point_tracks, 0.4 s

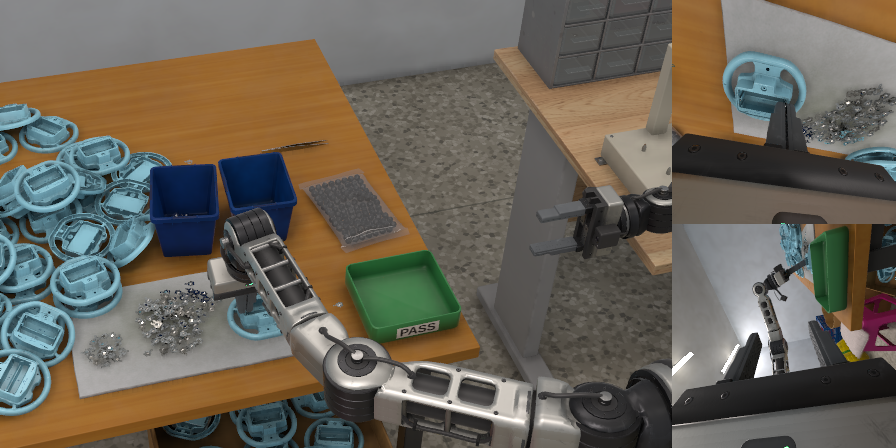R 324 14 1760, -96 17 -24, -3 74 67, 60. L -142 125 1749, -10 53 84, -95 18 -24, 1. Camera 1304, 3 -75 -66
0: (609.6, 218.7, 1.789)
1: (545.2, 212.6, 1.733)
2: (537.2, 250.3, 1.787)
10: (246.8, 264.3, 1.648)
11: (237.4, 304.2, 1.746)
12: (250.2, 301.5, 1.751)

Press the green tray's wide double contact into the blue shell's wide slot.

0: (609.4, 218.6, 1.789)
1: (545.1, 212.5, 1.733)
2: (537.0, 250.3, 1.787)
10: (247.6, 262.5, 1.647)
11: (237.6, 303.1, 1.745)
12: (250.1, 300.6, 1.750)
